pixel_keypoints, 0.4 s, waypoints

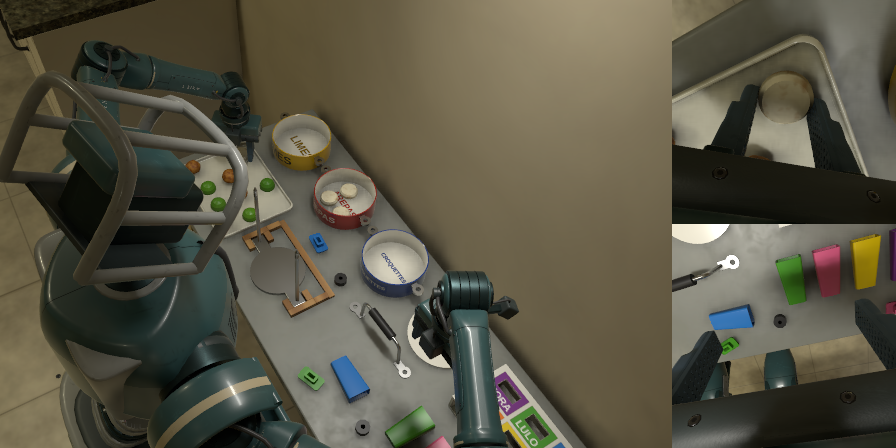R 166 219 1056, -3 60 80, 50 70 -51, 110. L -235 -170 1614, -4 60 80, 99 13 -5, 41. Base. Camera 1214, 4 -60 -80

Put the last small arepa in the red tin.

R615649500 L400332489415389490392385489
